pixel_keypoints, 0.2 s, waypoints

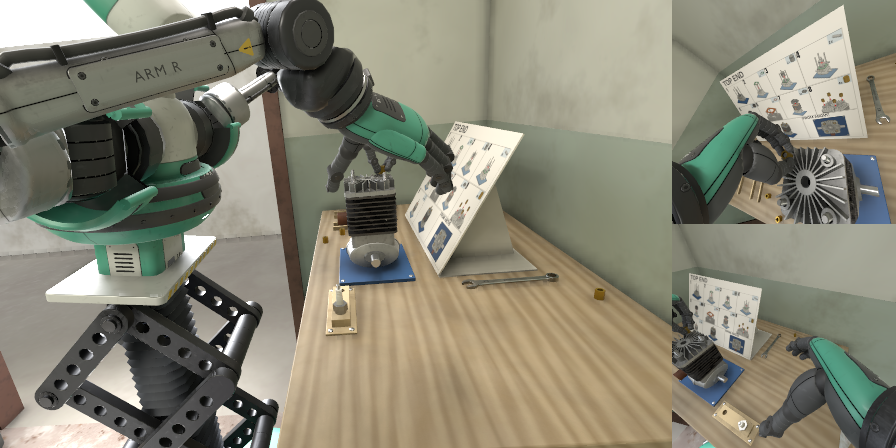R 60 -55 478, 0 61 79, 99 -13 10, 96, tips 15 -17 120, 21 111 121, 4 111 122, -13 112 119, -28 109 99. L 96 -121 805, 9 95 30, -86 22 -45, 6, tips 15 -36 123, 23 -56 124, 6 -58 125, -10 -40 65, -21 -39 59. Base. Camera 347, -9 -95 -30

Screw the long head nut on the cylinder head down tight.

R558306505500439504590423504t500500500i500501499m500499501l500500501 L541323501539412509548411494t503477491i498509497m499513494r500500497l501500498 B500500500
